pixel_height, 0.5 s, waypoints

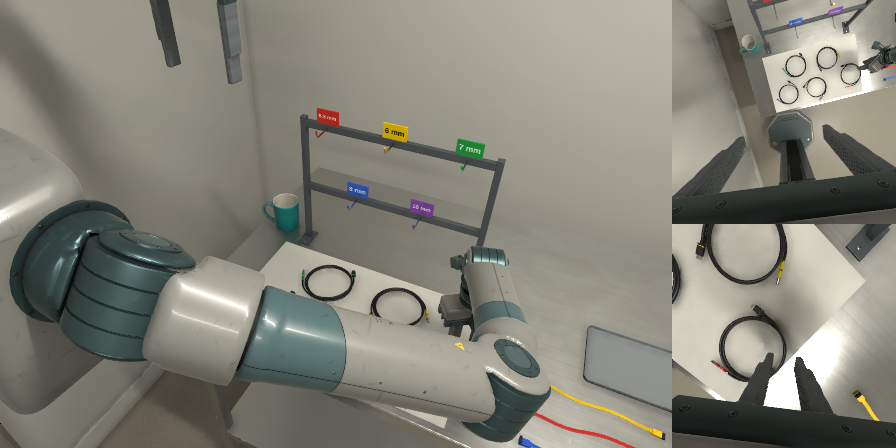R 280 865 635, -1 100 0, 99 1 14, 35. L -220 277 767, 0 100 0, 85 0 -53, 128. Camera 917, 0 62 78, 100 0 0

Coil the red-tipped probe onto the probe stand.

R457361009500500499500 L201065640500500500500
